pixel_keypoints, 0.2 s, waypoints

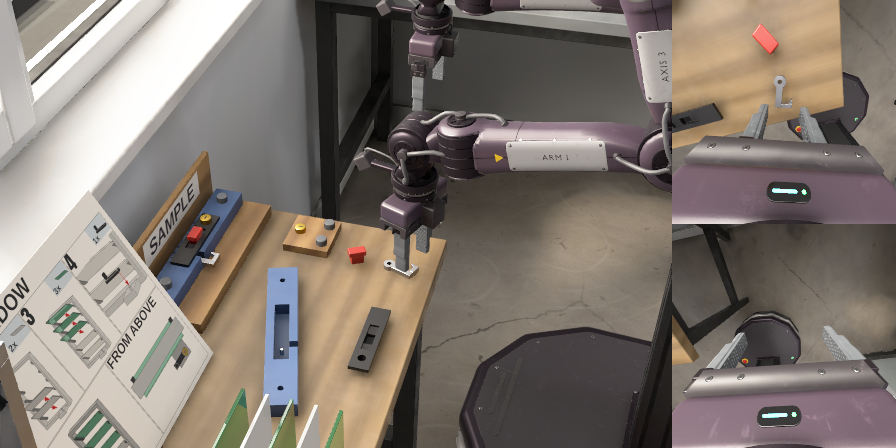R 167 -244 1786, 2 79 62, 36 -58 73, 110. L 118 45 1533, 2 79 62, 62 -50 61, 44. Base. Camera 1027, -2 -79 -62

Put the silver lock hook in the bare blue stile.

R594207500 L577454502 B500500500
